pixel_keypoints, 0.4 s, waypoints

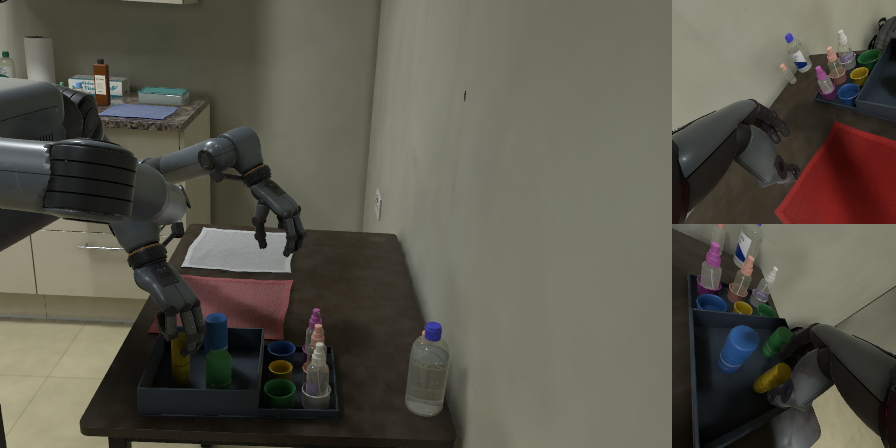R -268 196 1085, -6 93 35, 74 28 -61, 44, tips 17 16 124, 26 77 125, 6 77 124, -13 41 66. L -126 45 1330, -7 94 34, -91 -20 36, 45, tips 17 -16 124, 26 -77 125, 6 -77 124, -13 -40 66. Base. Camera 1420, 6 -94 -35

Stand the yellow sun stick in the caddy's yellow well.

R342576501335661498353679504t500506500i499495500m500495500r500500499 L442449500427525499452535501t500500500i500499500m500500500r500500499 B500500500
